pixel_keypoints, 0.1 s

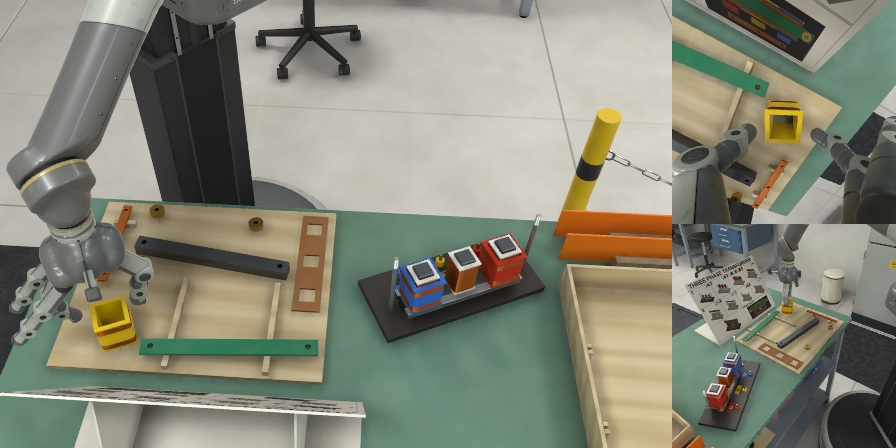R -359 123 1086, -1 66 75, -94 26 -24, 73, tips 0 -49 176, 30 125 157, 0 47 178, -30 124 157. Base. Camera 1795, 1 -66 -75

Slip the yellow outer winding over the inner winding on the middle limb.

R253551509303610509240636508t500500500i500500500m500501500r500500501 B500500500
